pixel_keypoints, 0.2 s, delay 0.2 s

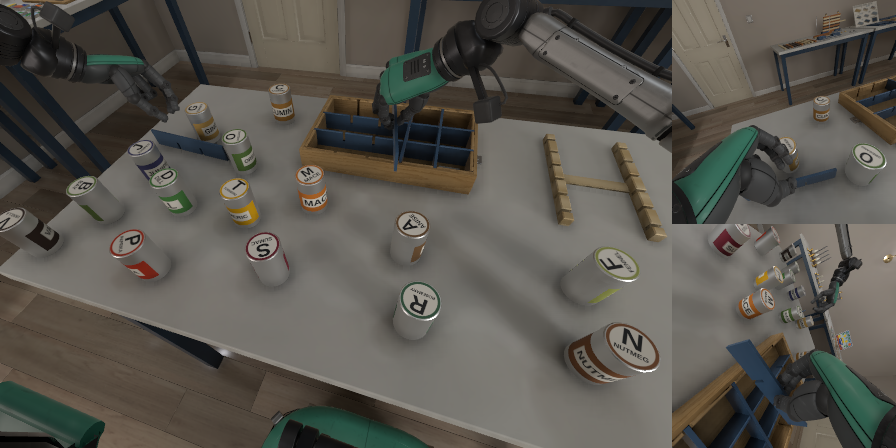R 109 -190 537, 7 18 98, -100 -3 7, 0, tips 15 40 125, 24 55 125, 7 55 126, -10 43 56, -22 41 51. L -339 -227 588, 47 61 64, -25 78 -57, 17, tips 15 -31 125, 23 -62 125, 6 -63 125, -10 -40 66, -22 -39 59. Base. Head 17 43. Camera 1244, -5 -61 -79

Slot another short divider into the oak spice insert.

R541255617549320587536318593t502519492i498491496m499490495r500500500l500500500 L273241500325337500336322500t500500500i500500500m500500500r500500499l500500500 B500500500 E499499
